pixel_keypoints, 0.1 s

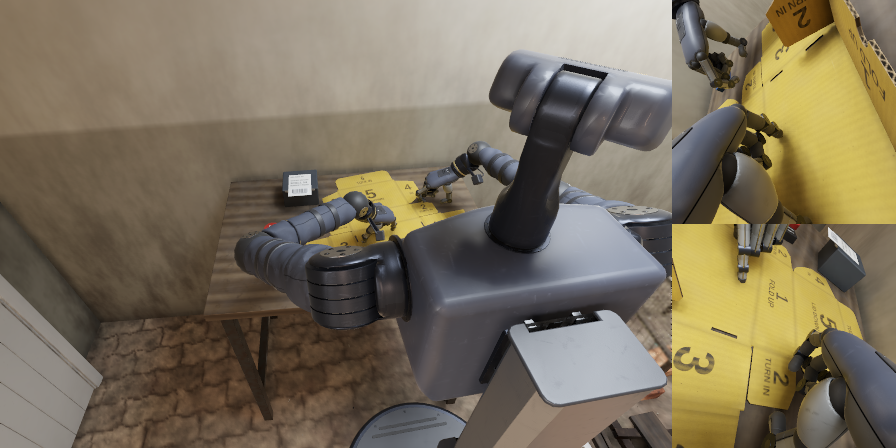R 322 -69 1291, -3 73 69, -100 -7 3, 29, tips 16 16 107, 16 77 108, 6 43 74, -10 40 66, -22 39 59. L 136 31 1206, -6 57 82, -87 38 -33, 62, tips 12 7 123, 16 -98 126, 6 -44 74, -10 -40 66, -22 -39 60. Base. Camera 873, -4 -72 -69

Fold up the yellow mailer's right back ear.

R602425503600469503588468503t500500500i499500499m500500500r500500500l500500500 L546492520528534515552518518t507500501i507499501m500500501r500500500l500500500 B500500500
